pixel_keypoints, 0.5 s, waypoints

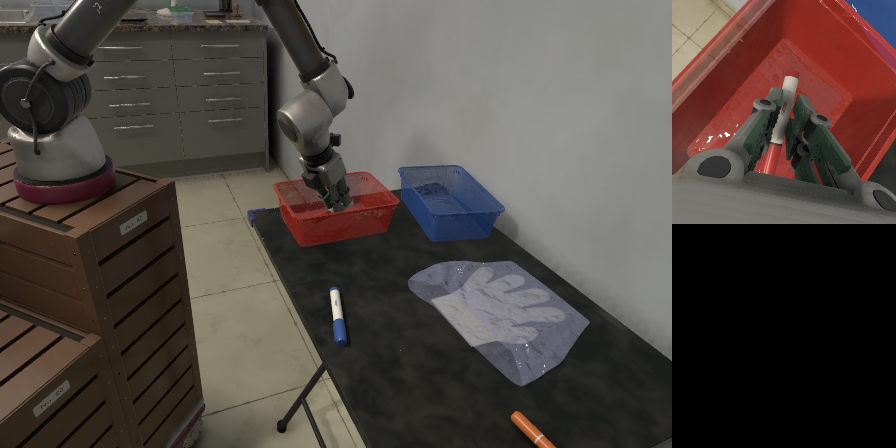R 3 -52 1068, 27 60 76, 73 39 -56, 16. Camera 562, 6 -86 -51

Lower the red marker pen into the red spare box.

R485426515491471519510486507
